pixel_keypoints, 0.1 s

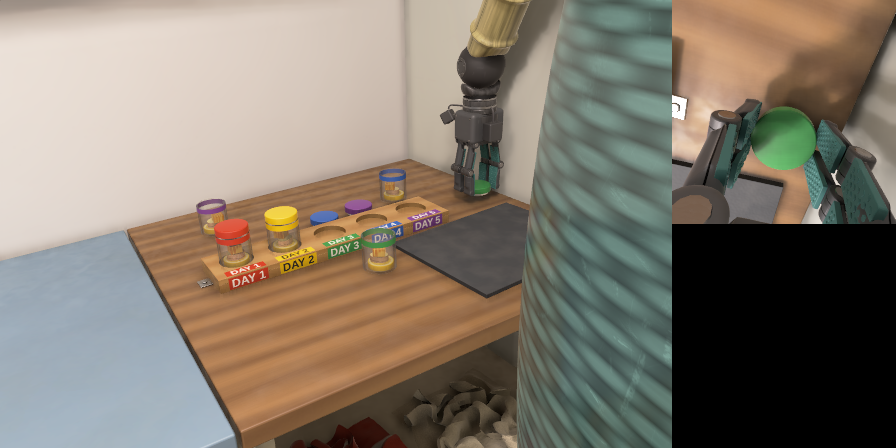R 285 -87 1172, 6 91 41, 87 -25 43, 52. Base. Camera 447, -8 -91 -40

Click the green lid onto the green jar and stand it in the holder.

R632338471619433473643422470 B500500500
